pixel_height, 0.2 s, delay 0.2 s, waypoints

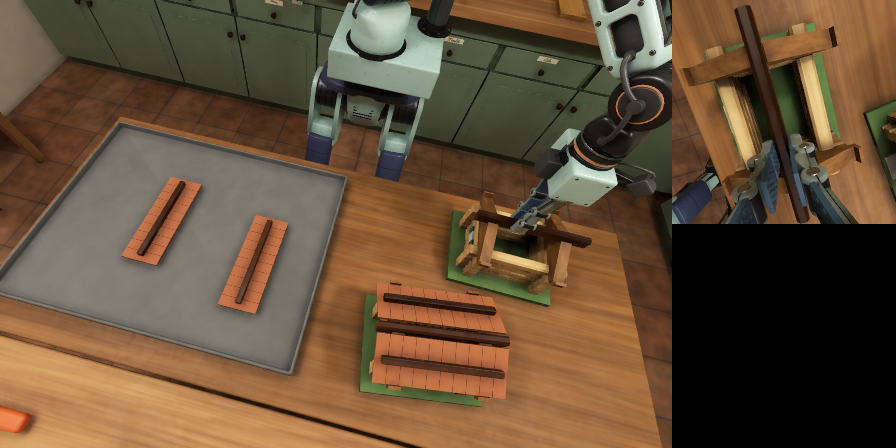R 390 517 316, 0 100 -2, -26 -2 -97, 13. Base. Camera 671, 7 87 49, 100 -8 0

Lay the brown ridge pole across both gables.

R521221150499500501487
